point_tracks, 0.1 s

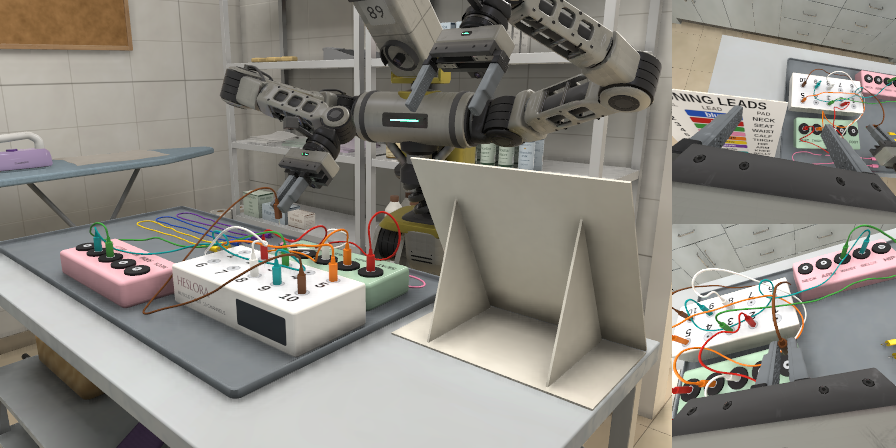R -104 -37 1092, -53 78 -33, -70 -18 69, 12. L 158 -177 845, -46 87 -17, -64 -19 75, 110. Base. Camera 388, -2 -97 -26
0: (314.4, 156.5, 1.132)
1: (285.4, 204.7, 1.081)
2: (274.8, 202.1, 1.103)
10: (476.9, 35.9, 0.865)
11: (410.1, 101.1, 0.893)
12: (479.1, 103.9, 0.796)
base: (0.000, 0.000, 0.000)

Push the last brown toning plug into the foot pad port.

0: (317.6, 174.3, 1.150)
1: (285.6, 218.2, 1.093)
2: (278.7, 216.5, 1.106)
10: (476.4, 35.7, 0.866)
11: (409.7, 100.9, 0.893)
12: (478.6, 103.7, 0.796)
